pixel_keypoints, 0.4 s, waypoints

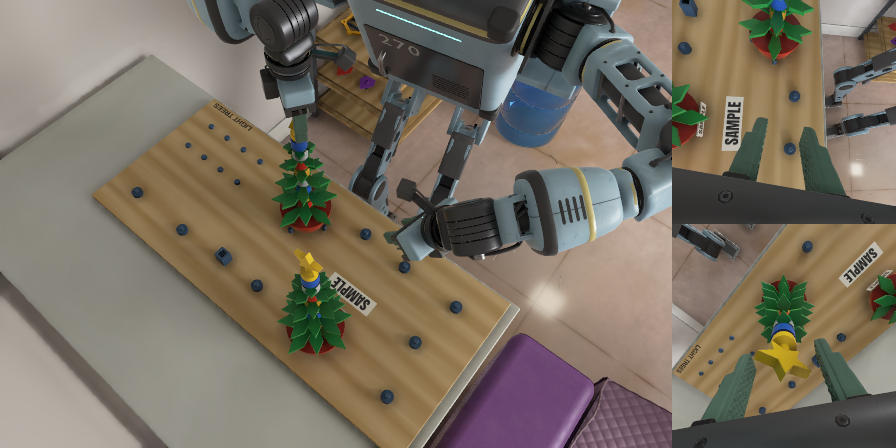R -67 -174 891, 1 50 87, 27 83 -48, 58. L 111 12 920, -37 4 93, 77 -55 33, 32. Base. Camera 1007, -1 -50 -86

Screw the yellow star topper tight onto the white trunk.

R454265500453340483467351517 L599506501572496500550521501 B499500500
